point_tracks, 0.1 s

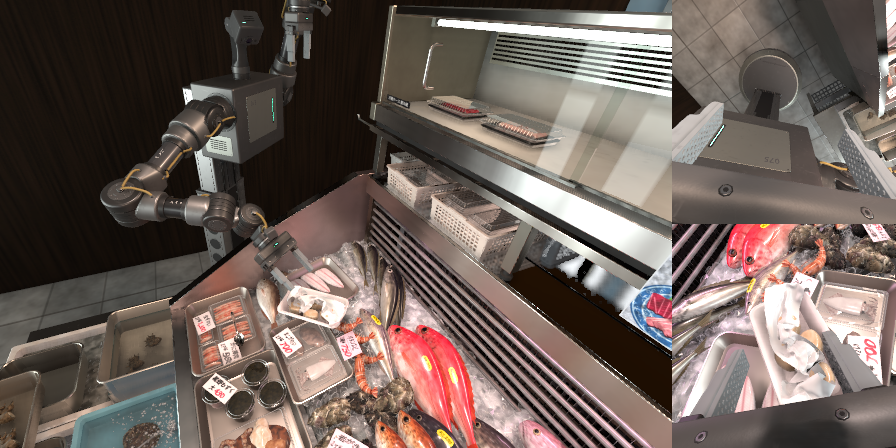R -100 144 878, 68 74 0, -58 53 -62, 71. L -121 -555 1058, -6 83 55, -33 50 -80, 110. Camera 877, 6 -83 -55
0: (269.0, 243.3, 0.879)
1: (309.0, 265.4, 0.907)
2: (287.5, 286.3, 0.850)
10: (298.4, 11.6, 0.993)
11: (289.6, 56.7, 1.006)
12: (306.3, 53.5, 1.110)

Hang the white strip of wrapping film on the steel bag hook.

0: (276.1, 257.2, 0.883)
1: (315.7, 278.7, 0.909)
2: (295.6, 299.9, 0.857)
10: (298.5, 11.6, 0.993)
11: (289.7, 56.7, 1.007)
12: (306.4, 53.5, 1.111)
